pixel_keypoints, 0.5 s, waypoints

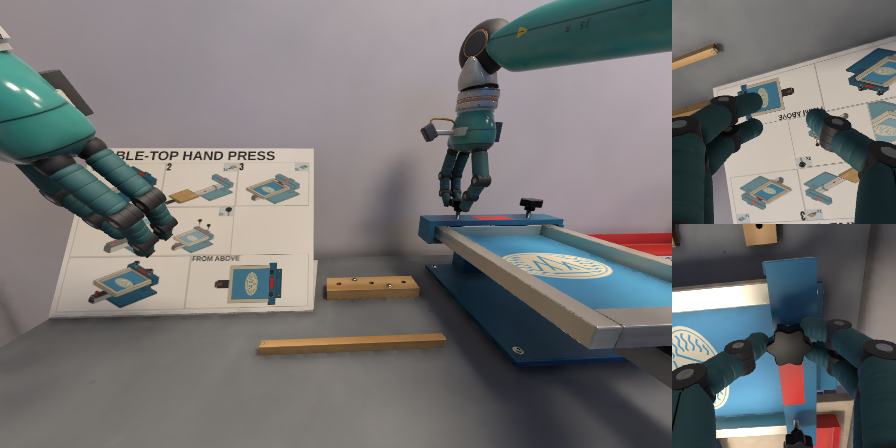R 228 -43 413, -1 96 30, -1 -30 96, 25, tips 0 -20 145, 12 21 146, -12 24 147. L -210 8 231, 9 71 70, -95 -15 28, 34, tips 0 26 145, 12 -25 146, -12 -25 146. Base. Camera 1071, 0 -96 -29

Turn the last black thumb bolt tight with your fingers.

R632359507615464545625462467t500529485i500476490m500474490 L163323493279505493312516499t500499500i500500500m500500500 B500500500
